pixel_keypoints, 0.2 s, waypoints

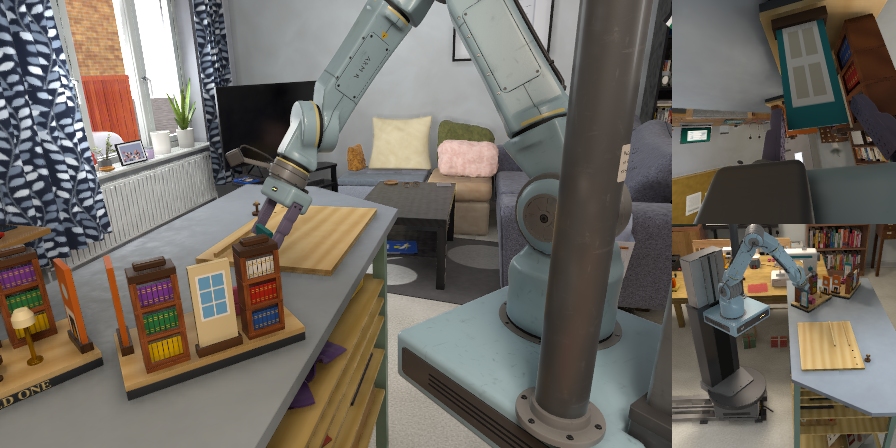R -128 7 770, -47 88 -1, 51 27 -82, 66. Camera 393, -4 -95 -32

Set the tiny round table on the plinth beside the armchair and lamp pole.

R458398498
